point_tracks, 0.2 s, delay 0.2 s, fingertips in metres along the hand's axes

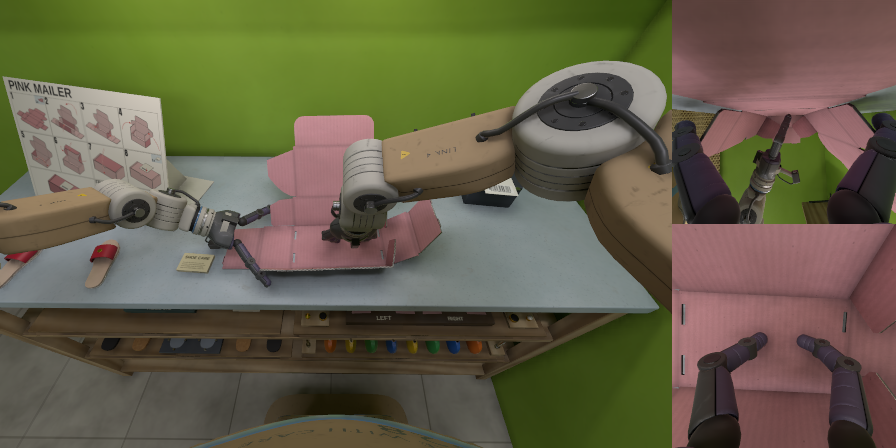R 30 35 635, -4 26 96, 100 -3 5, 34, tips 0 -28 145, 0 23 144. L -135 45 627, 85 31 43, -5 -77 64, 126, tips 0 100 127, 0 -104 128. Base. Head 0 50. Camera 528, 0 -64 -77
0: (353.1, 225.2, 0.520)
1: (336.4, 238.4, 0.634)
2: (359.1, 237.7, 0.637)
3 thumb: (0.000, -0.028, 0.145)
4 index: (0.000, 0.023, 0.144)
10: (223.9, 226.9, 0.575)
11: (279.5, 218.7, 0.674)
12: (273.7, 270.1, 0.581)
13 thumb: (0.000, 0.100, 0.127)
14 index: (0.000, -0.104, 0.128)
base: (0.000, 0.000, 0.000)
head: (-0.001, 0.873)

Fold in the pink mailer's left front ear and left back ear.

0: (353.5, 227.8, 0.526)
1: (335.4, 241.0, 0.640)
2: (362.4, 239.9, 0.642)
3 thumb: (0.000, -0.030, 0.146)
4 index: (0.000, 0.029, 0.147)
10: (218.0, 224.1, 0.568)
11: (275.3, 216.5, 0.666)
12: (268.2, 268.3, 0.573)
13 thumb: (0.000, 0.090, 0.135)
14 index: (0.000, -0.099, 0.131)
